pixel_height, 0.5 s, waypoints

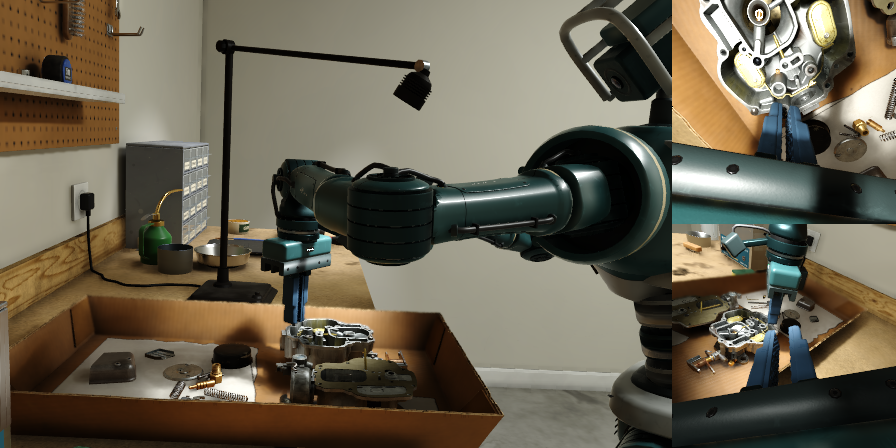R 72 190 1013, -71 21 -67, -69 -42 59, 12. L -48 285 880, -1 100 0, -61 0 -79, 6. Camera 368, 1 16 99, 100 -6 0

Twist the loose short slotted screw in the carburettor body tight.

R369242178500500500500 L293314083500626500498
